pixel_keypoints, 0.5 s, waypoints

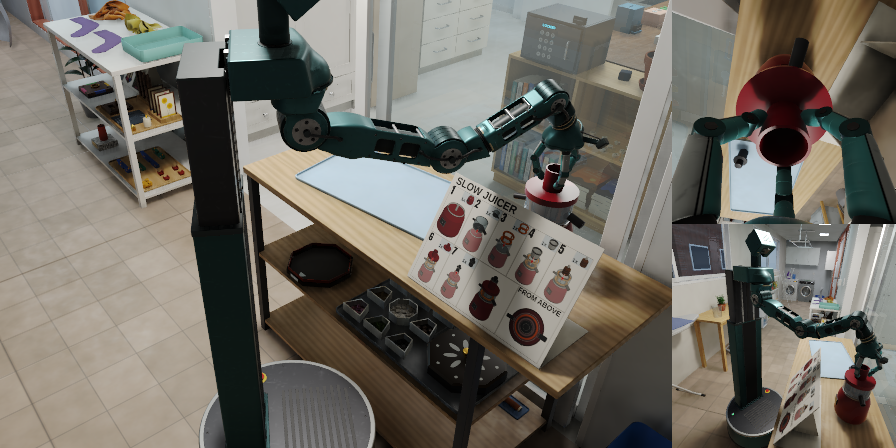R 552 -117 1594, 1 82 57, -88 28 -39, 43, tips 0 -30 152, 26 15 152, -25 15 152. Base. Camera 1060, 0 -83 -56

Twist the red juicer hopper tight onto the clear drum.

R725366500724428497708434503t500529485i464479477m534480478 B500500500
